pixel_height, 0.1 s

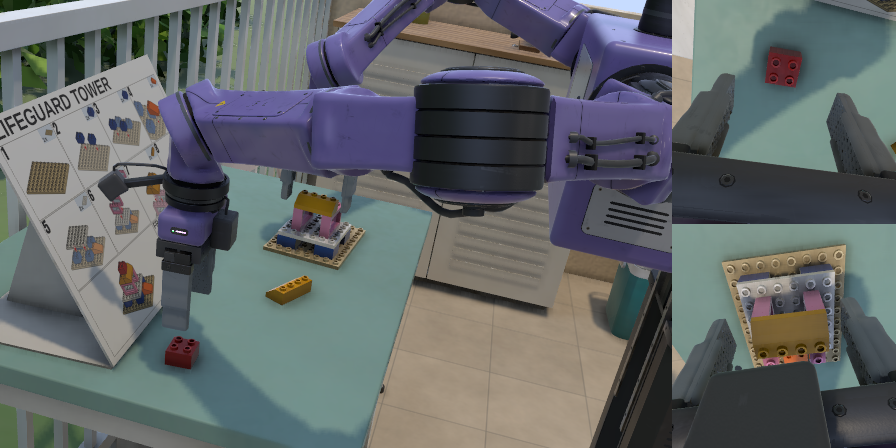R 29 416 1042, 0 100 0, -97 0 25, 86. L -108 432 715, 0 100 0, 14 0 99, 74. Base. Camera 515, 6 40 91, 99 -14 0

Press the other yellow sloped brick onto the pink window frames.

R310205097500469500500 L187299082 B500500500
